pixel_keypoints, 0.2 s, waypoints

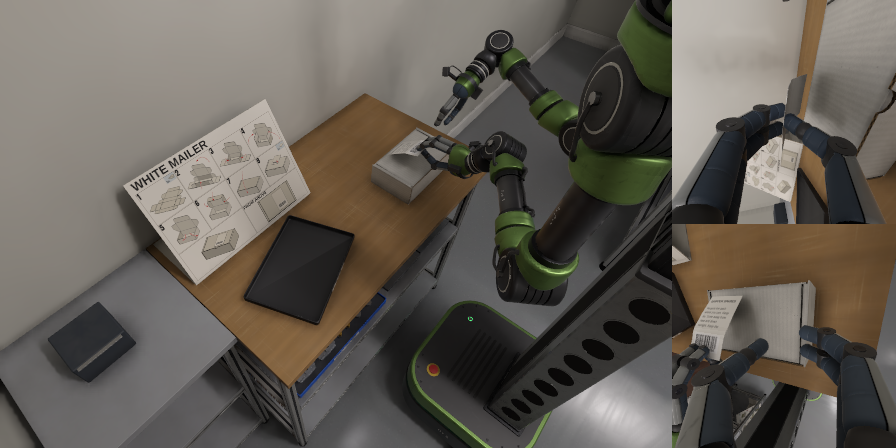R 315 -311 1228, -43 66 62, 53 -37 76, 34, tips 0 -26 145, 12 25 147, -12 25 147. L 245 -209 1149, -73 -39 56, 15 71 69, 0, tips 0 7 144, 12 -5 146, -12 -6 146. Base. Camera 929, 1 -61 -79

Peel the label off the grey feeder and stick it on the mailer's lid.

R629291499600346496607341502t500500500i500500500m500500500 L625407499586392499586383499t500490495i500509496m500509495 B500473500
